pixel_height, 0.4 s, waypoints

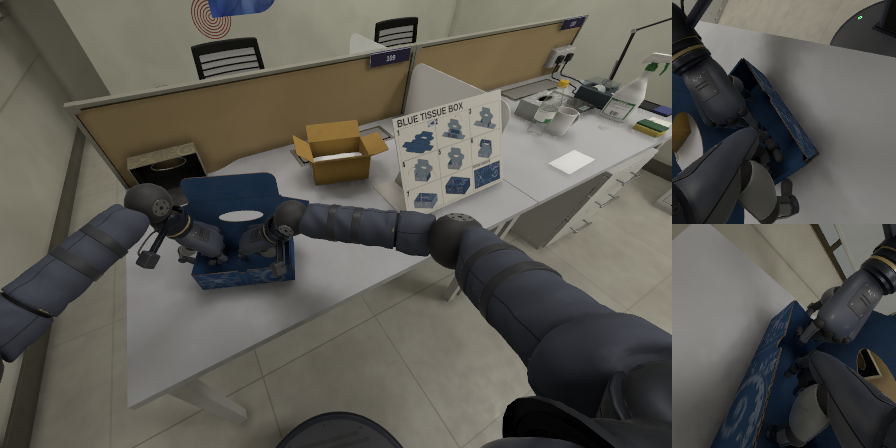R -196 591 408, 0 98 22, -100 -1 3, 48, tips 11 4 124, 14 90 126, 7 44 73, -10 40 65, -21 39 58. L -332 559 375, -43 90 7, -89 -42 -17, 14, tips 17 -25 106, 18 -66 107, 6 -44 70, -10 -40 63, -21 -39 57. Base. Head -12 48. Camera 606, 0 74 67, 100 0 0

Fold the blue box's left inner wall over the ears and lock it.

R264262001499500498504t504497500i501503500m500500500r500500500l501500499 L200262046499499506493t501495499i501506499m500500499r500500500l500500499 E499500
